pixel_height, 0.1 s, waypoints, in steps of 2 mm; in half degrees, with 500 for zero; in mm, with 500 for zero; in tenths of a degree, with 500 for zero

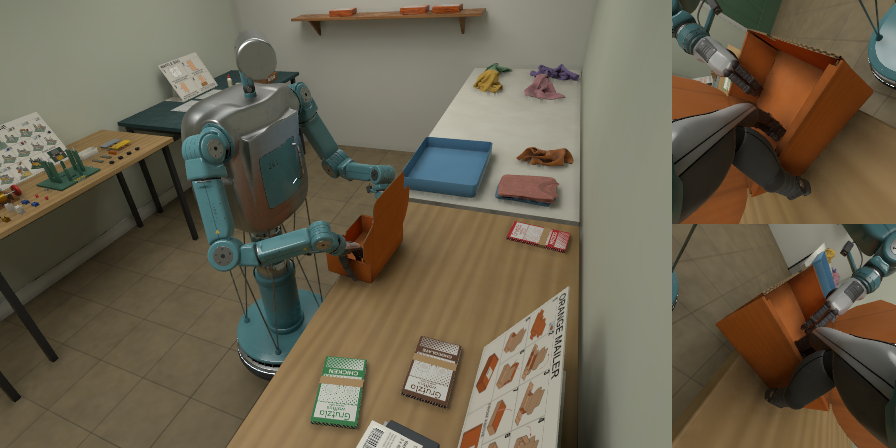R -12 905 1075, 28 93 -22, 53 4 85, 34, tips 15 21 125, 21 69 125, 4 71 125. L 109 900 1251, 39 92 -5, 49 -16 86, 75, tips 15 0 124, 20 -90 125, 4 -91 125. Base. Camera 1686, -5 55 83, 100 9 0

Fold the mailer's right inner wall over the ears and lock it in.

R357272390501499499492t500506500i501500500m500496500 L389237389503499499501t500499500i501497500m500500500 B500500500
